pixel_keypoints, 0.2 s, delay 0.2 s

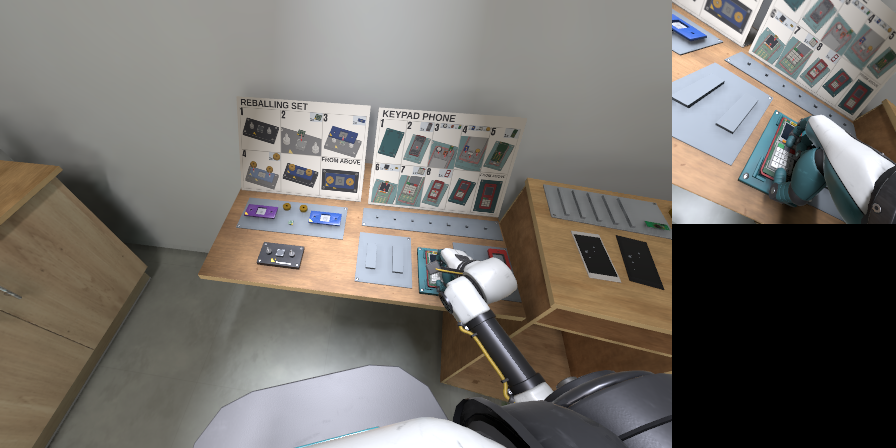R 272 141 765, -14 60 79, 15 -78 61, 21, tips 17 22 107, 17 71 107, 6 44 66, -10 42 58, -22 41 53. Base. Camera 701, 0 -63 -78

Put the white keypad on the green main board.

R620542500600589497599564503t500497500i500503500m500500500r500499500l501500501 B500500500
